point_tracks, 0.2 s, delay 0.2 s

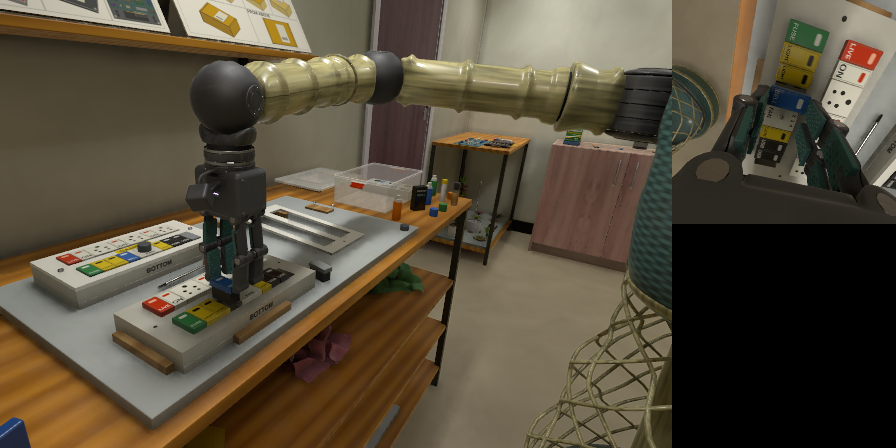R -144 64 567, -5 94 34, -84 -22 49, 41. Base. Camera 1138, 5 -94 -34
0: (230.1, 186.0, 0.526)
1: (249.2, 274.5, 0.552)
2: (218.3, 262.6, 0.582)
base: (0.000, 0.000, 0.000)

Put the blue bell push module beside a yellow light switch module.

0: (230.1, 192.2, 0.530)
1: (246.5, 278.8, 0.558)
2: (220.8, 268.7, 0.583)
